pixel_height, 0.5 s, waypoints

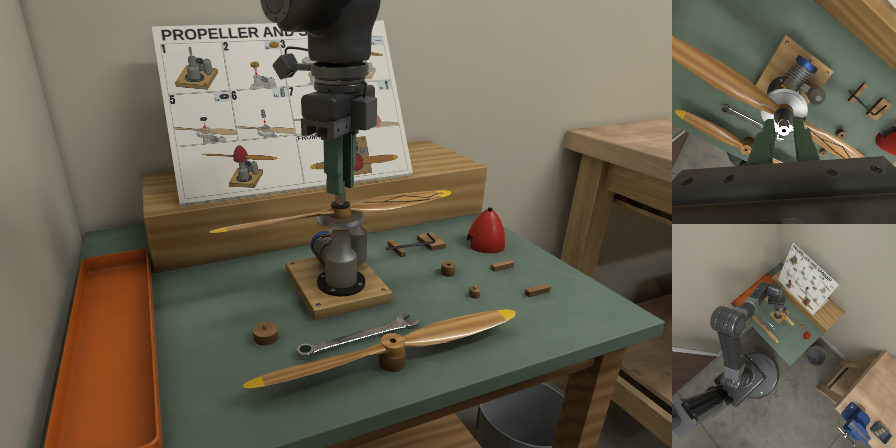R 3 217 607, 0 100 0, 50 0 87, 21. Base. Camera 396, -1 42 91, 100 1 0

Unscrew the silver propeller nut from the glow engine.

R340180178500500500479 B500500500
